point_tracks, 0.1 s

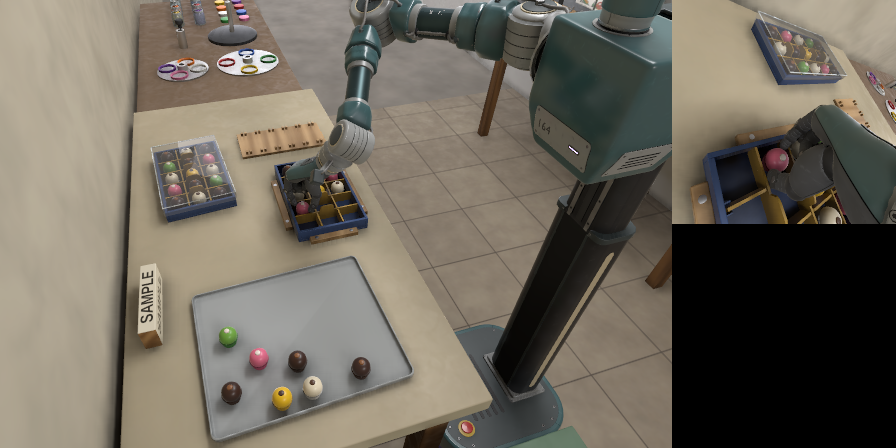R -76 -45 1033, -3 72 69, -88 -34 32, 17, tips 15 26 124, 15 70 125, 7 45 64, -10 42 57, -21 41 52. Base. Camera 1559, 0 -73 -68
0: (300.9, 160.7, 0.950)
1: (308.9, 206.0, 1.027)
2: (295.1, 200.7, 1.039)
3: (0.015, 0.026, 0.124)
4: (0.015, 0.070, 0.125)
5: (0.007, 0.045, 0.064)
6: (-0.010, 0.042, 0.057)
7: (-0.021, 0.041, 0.052)
base: (0.000, 0.000, 0.000)

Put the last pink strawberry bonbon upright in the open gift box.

0: (300.7, 160.4, 0.949)
1: (309.1, 206.0, 1.026)
2: (294.7, 200.4, 1.039)
3: (0.015, 0.024, 0.124)
4: (0.015, 0.069, 0.125)
6: (-0.010, 0.042, 0.058)
